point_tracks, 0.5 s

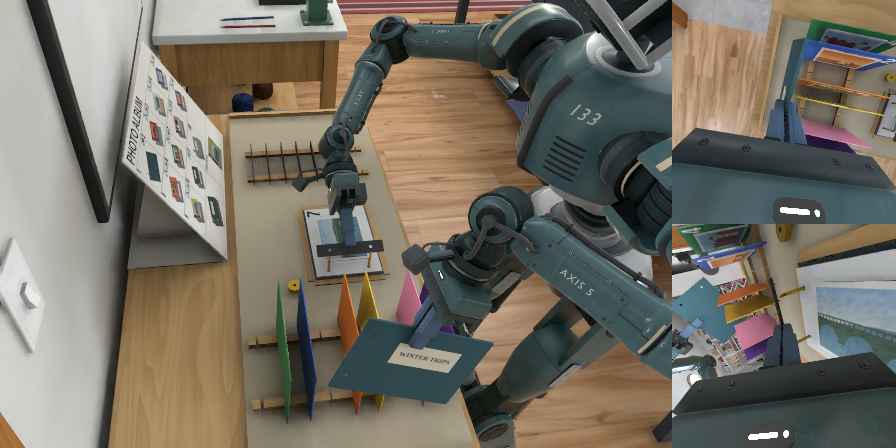R 26 33 1132, 12 95 -30, -13 31 94, 1. L 109 150 785, -40 77 50, -16 -59 79, 3. Base. Camera 884, 5 -72 -70
0: (340.6, 182.5, 1.167)
1: (349.3, 238.6, 1.122)
2: (347.6, 241.7, 1.142)
10: (461.9, 269.7, 0.726)
11: (414.2, 329.0, 0.794)
12: (419.0, 342.0, 0.776)
base: (0.000, 0.000, 0.000)

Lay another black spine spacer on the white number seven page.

0: (341.2, 191.0, 1.170)
1: (349.5, 247.4, 1.125)
2: (347.9, 250.2, 1.144)
10: (462.0, 269.6, 0.725)
11: (414.5, 329.7, 0.793)
12: (418.7, 341.1, 0.777)
